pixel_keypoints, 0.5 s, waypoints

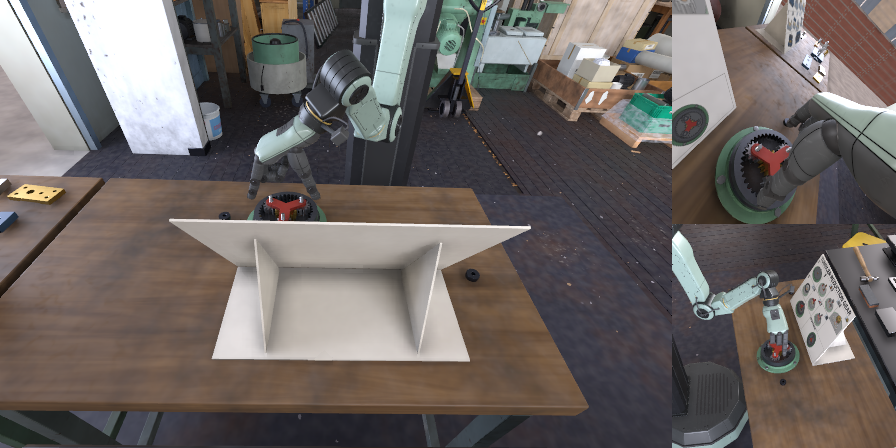R -114 -66 674, -4 74 67, -100 -1 -5, 82, tips 20 -13 147, 20 123 149, 8 53 89, -14 49 79. Base. Camera 511, 4 -74 -68

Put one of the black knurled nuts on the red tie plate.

R411375512439451510401450512t500515501i500484500m500500500r500500500 B500500500
